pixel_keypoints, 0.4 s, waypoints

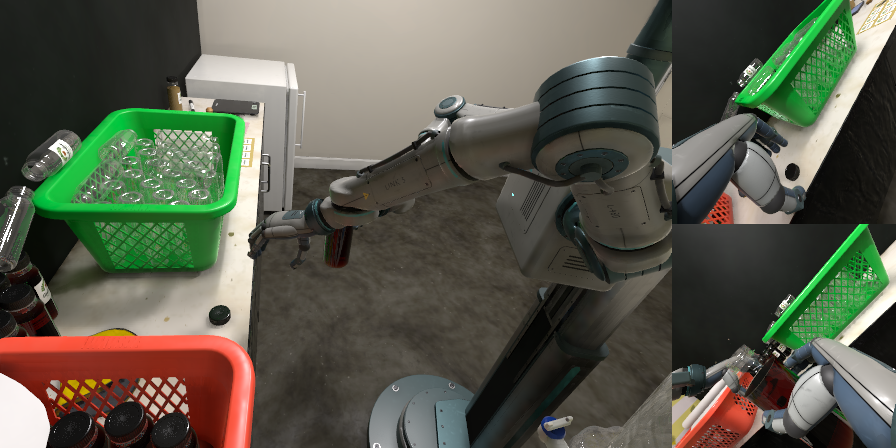R 11 -9 840, -31 53 -79, -94 -27 19, 56, tips 15 11 123, 21 82 123, 3 82 123, -13 81 120, -28 77 107. L -117 62 725, -29 78 55, 91 40 -9, 59, tips 15 -11 122, 21 -85 123, 4 -85 123, -13 -85 120, -27 -87 105. Camera 635, 12 -80 -58

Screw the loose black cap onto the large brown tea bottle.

R518457500516498501492487498t502543484i500474496m501481496r501493499l501499500 L375532499393616486366586522t500500500i500500500m500500500r500500500l500500500
